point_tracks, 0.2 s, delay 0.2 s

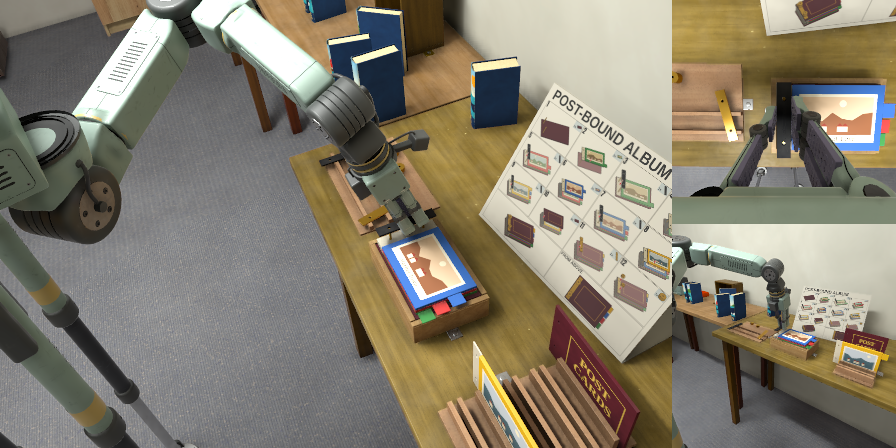R 116 -14 999, 45 54 71, 32 65 -69, 18. Camera 817, -15 -69 -71
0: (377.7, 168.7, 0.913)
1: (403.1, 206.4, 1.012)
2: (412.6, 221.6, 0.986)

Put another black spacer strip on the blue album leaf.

0: (378.4, 171.9, 0.918)
1: (405.7, 212.8, 1.010)
2: (410.7, 220.8, 0.996)
